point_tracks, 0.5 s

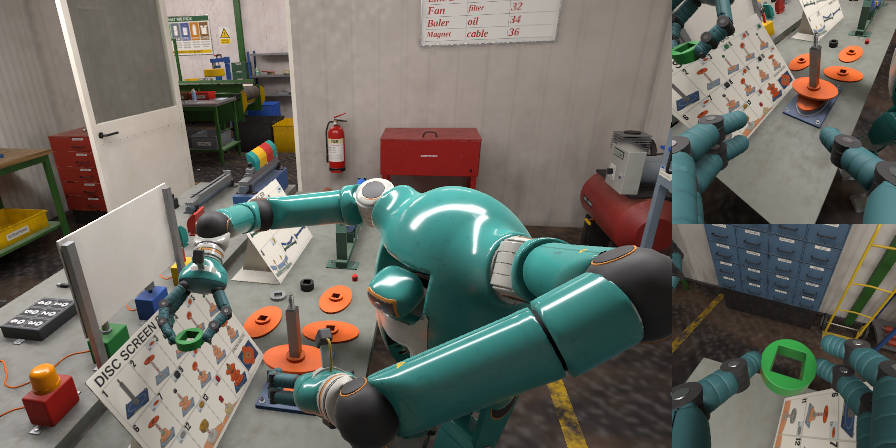R -254 193 782, 1 79 -61, -99 -9 -12, 45, tips 0 -26 144, 12 39 147, -12 32 149. L -51 241 695, -37 15 92, 93 0 37, 61, tips 0 40 146, 12 -39 147, -12 -38 146. Base. Camera 1580, -4 -92 -38
0: (203.4, 273.8, 0.856)
1: (210.2, 333.4, 0.786)
2: (172.4, 331.3, 0.778)
3: (0.000, -0.026, 0.144)
4: (0.012, 0.039, 0.147)
5: (-0.012, 0.032, 0.149)
10: (329.4, 391.8, 0.585)
11: (326.5, 373.4, 0.710)
12: (277.0, 380.4, 0.680)
13: (0.000, 0.040, 0.146)
14: (0.012, -0.039, 0.147)
15: (-0.012, -0.038, 0.146)
base: (0.000, 0.000, 0.000)

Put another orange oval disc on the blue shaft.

0: (203.5, 273.8, 0.856)
1: (205.8, 333.1, 0.786)
2: (176.7, 331.4, 0.780)
3: (0.000, -0.017, 0.142)
5: (-0.012, 0.019, 0.146)
10: (329.3, 391.5, 0.585)
11: (326.3, 373.3, 0.710)
12: (276.9, 380.1, 0.680)
15: (-0.012, -0.039, 0.147)
base: (-0.014, -0.012, 0.000)
